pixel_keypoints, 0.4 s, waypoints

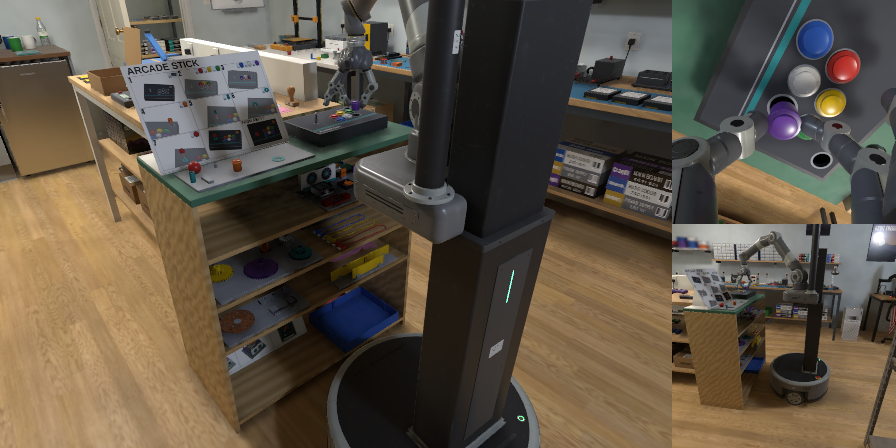R 66 -422 1482, 2 88 48, -94 -15 31, 28, tips 0 -27 176, 30 95 176, 0 25 178, -30 95 176. Base. Camera 1335, -2 -87 -49

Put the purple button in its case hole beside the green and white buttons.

R520260501523315504515315500t500506498i500500500m500490497r500500500 B500500500
